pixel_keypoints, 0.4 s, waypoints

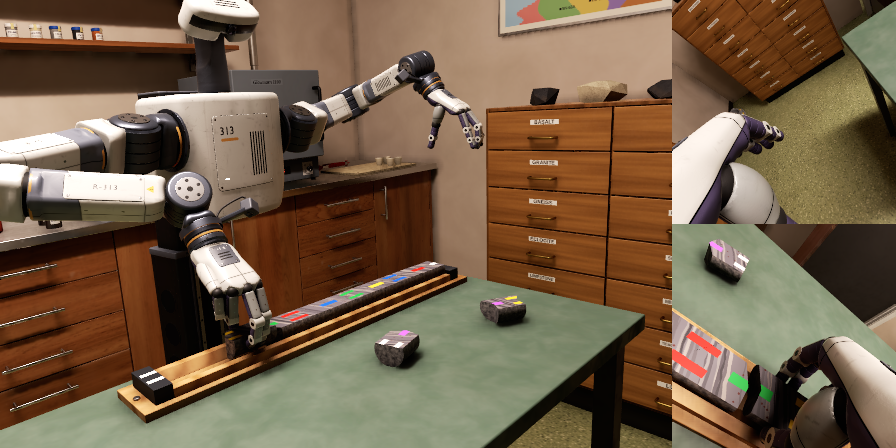R -137 162 808, 6 98 21, 68 11 -73, 41, tips 15 19 124, 23 75 125, 5 75 125, -10 43 56, -22 41 51. L 289 -199 1331, 6 98 21, -78 -8 62, 96, tips 15 12 123, 21 -106 124, 4 -106 125, -13 -107 122, -28 -104 102. Base. Camera 366, -6 -98 -21

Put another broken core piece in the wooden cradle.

R404549506403657499420669512t504539486i498480495m500481493r500500500l501499500 L614305500 B500500500
